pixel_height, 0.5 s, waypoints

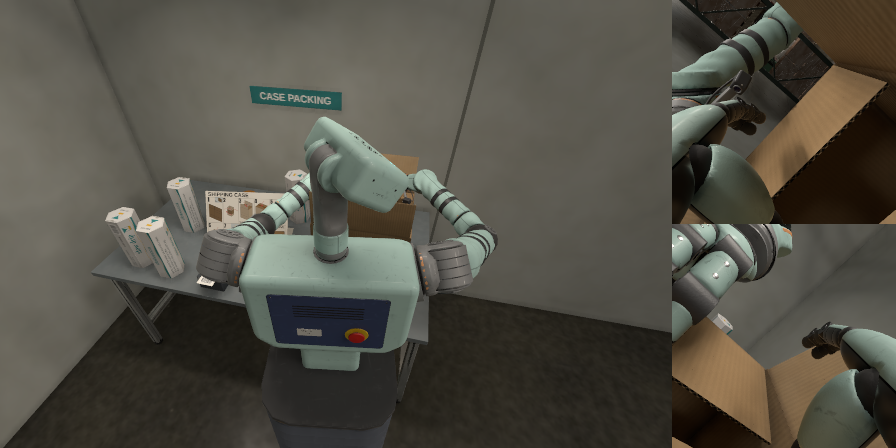R 139 679 1002, -50 83 27, -73 -56 38, 81, tips 14 -31 88, 18 110 90, 4 111 91. L 102 702 912, 39 91 -9, -89 40 21, 81, tips 13 31 90, 18 -110 90, 4 -111 91. Base. Camera 1157, 0 64 77, 100 0 0

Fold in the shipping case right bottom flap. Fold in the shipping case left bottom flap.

R372192477500500501500t501500501i500500500m500500500 L364216432509499540500t497502498i500500501m500500501 B500500500
